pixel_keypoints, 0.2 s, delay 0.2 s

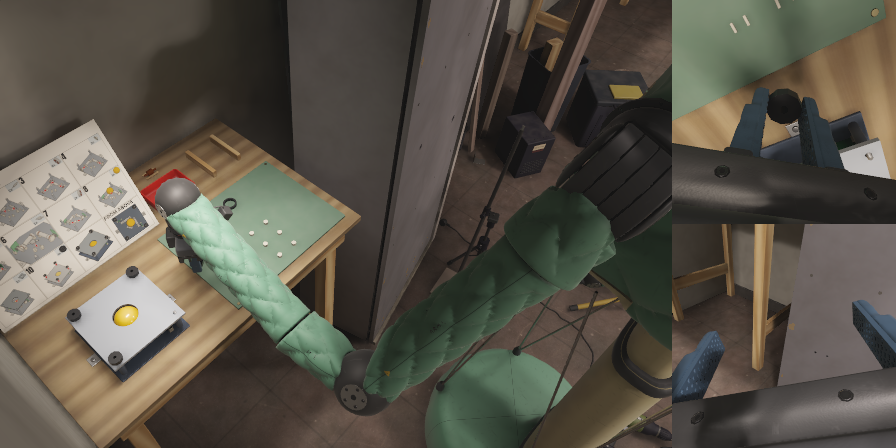R 513 122 1576, -98 -6 20, 12 -94 32, 110. L -315 84 1247, -2 63 78, 17 77 -62, 27. Base. Camera 1983, 3 -63 -78

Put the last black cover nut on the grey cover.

R721567500 L328550444342603456339593442 B500500500
